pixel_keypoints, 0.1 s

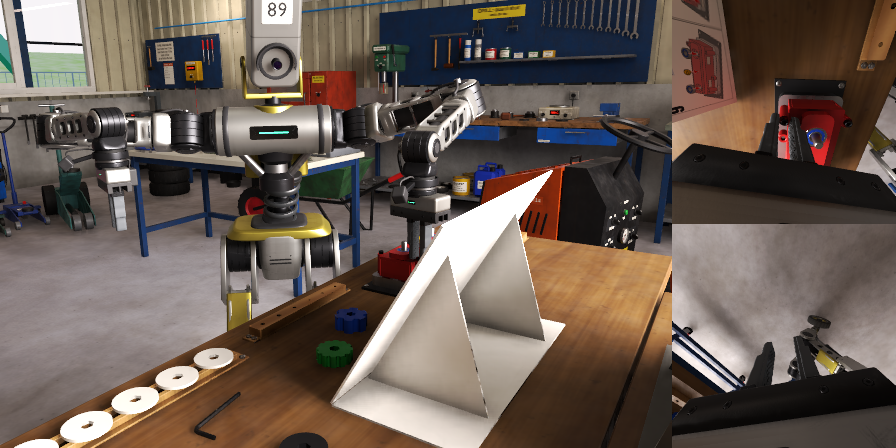R -458 -2 1171, 2 97 24, -53 -19 82, 28. L 163 58 1089, 3 97 25, -68 -16 71, 15. Base. Camera 412, -2 -97 -25

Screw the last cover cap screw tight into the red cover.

R277413500 L582453500575540500589545500 B500500500
